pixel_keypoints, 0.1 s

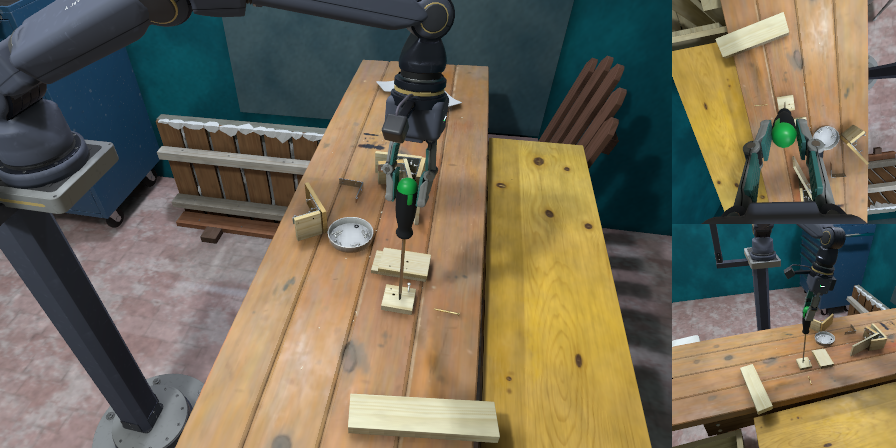R 100 -46 684, -3 86 51, -93 -21 30, 31. Camera 668, -5 -75 -66

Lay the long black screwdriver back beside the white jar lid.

R581326514577456512563452498
